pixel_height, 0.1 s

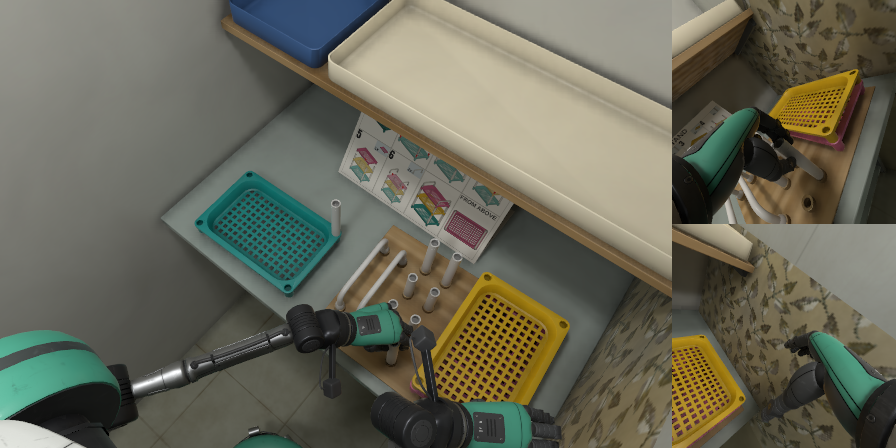R 241 772 117, 34 94 9, 94 -33 -11, 96, tips 15 -12 123, 21 106 124, 4 106 125, -13 107 122, -28 104 102. L 111 965 289, 34 94 7, -92 35 -18, 16, tips 15 -26 124, 24 -58 126, 6 -57 126, -10 -40 66, -21 -39 59. Camera 1094, 0 87 50, 100 0 0

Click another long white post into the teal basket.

R508421323500500500500t500500500i500500500m500500500r500500500 L396342134500500500484t501487497i499507498m500506497r500500497l500500497
